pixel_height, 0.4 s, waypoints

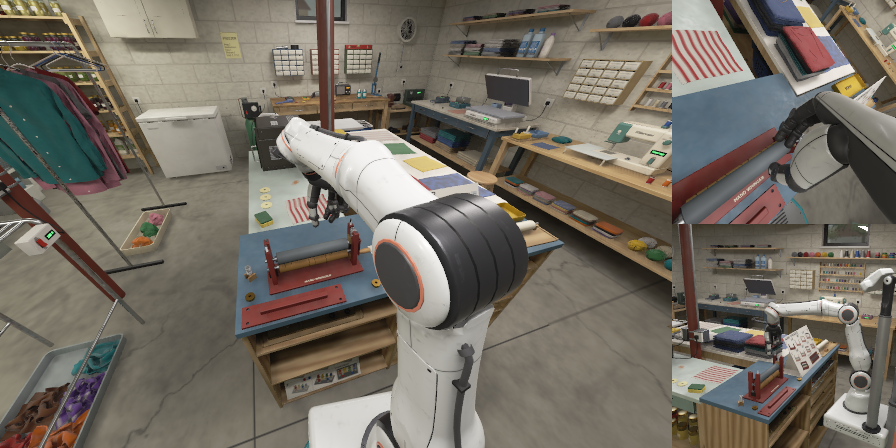R -43 446 593, -13 98 -12, 67 18 72, 38, tips 21 36 176, 34 96 178, 9 96 177, -14 57 94, -31 55 84. Base. Camera 676, 0 62 78, 100 0 0

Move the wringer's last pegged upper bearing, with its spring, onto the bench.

R353215226500553498500t500501500i500499500m500499500r500499499l501500500 B500500500
